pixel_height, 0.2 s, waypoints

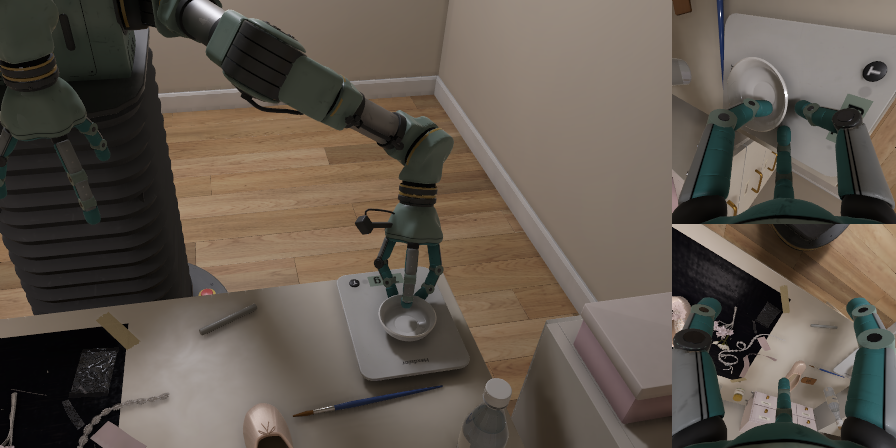R -345 488 664, 0 100 0, 98 0 19, 142, tips 0 -82 147, 71 41 147, -71 41 147. L 133 717 695, -6 87 -48, -80 24 54, 31, tips 0 23 147, 20 -12 147, -20 -12 147. Camera 761, 2 64 77, 100 -3 0

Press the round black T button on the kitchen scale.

R064183273500500500500 L406284060501499499501t500500500i500500500m499499500
